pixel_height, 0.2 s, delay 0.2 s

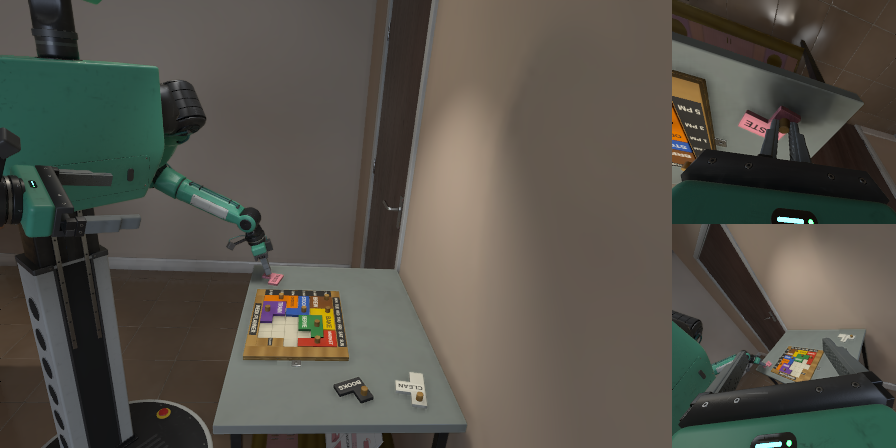R -323 208 587, 67 17 72, 66 30 -69, 110. L -200 698 1314, 31 95 6, -20 0 98, 15. Base. Camera 727, 3 36 93, 100 -7 0

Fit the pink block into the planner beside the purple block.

R115199519 L267262058500500500485 B500500500
